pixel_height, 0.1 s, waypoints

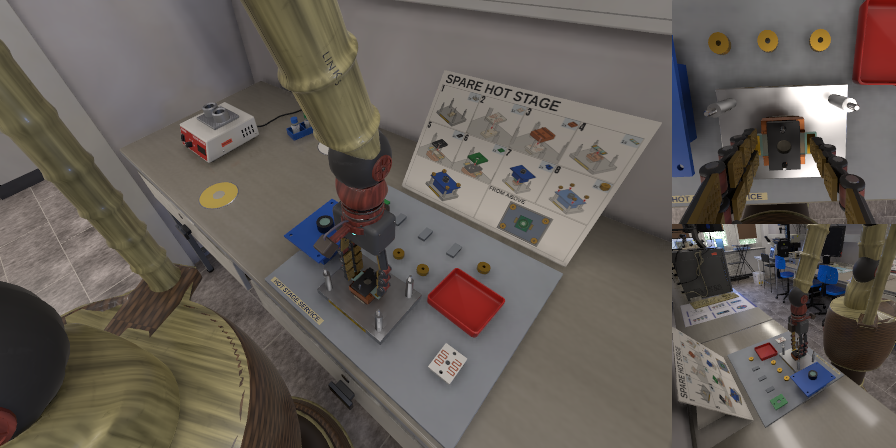R 4 532 355, 0 100 0, 71 0 -70, 58. Base. Camera 615, -8 73 68, 99 10 0

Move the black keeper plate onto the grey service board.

R366276082501500500472 B500500500
